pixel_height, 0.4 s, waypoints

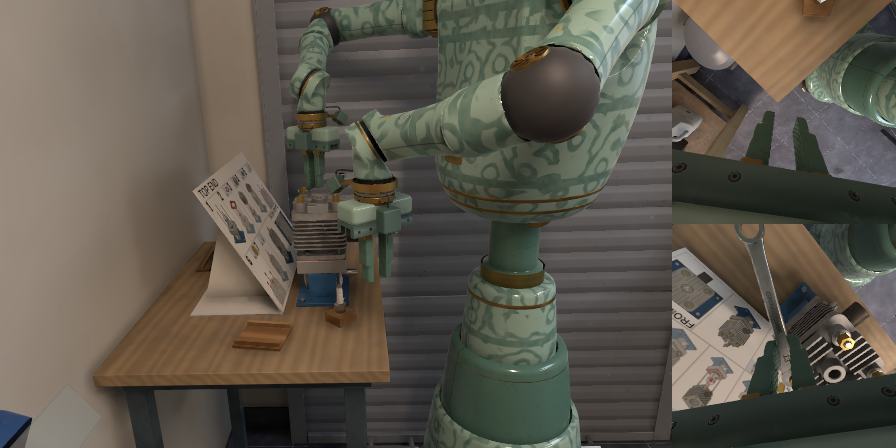R -58 255 1108, -1 100 0, 83 0 -56, 14. L 51 324 751, 0 100 0, 85 0 52, 22. Base. Camera 485, -1 31 95, 100 4 0

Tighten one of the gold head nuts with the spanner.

R318181230500530500486 L375270162500499500500 B500500500
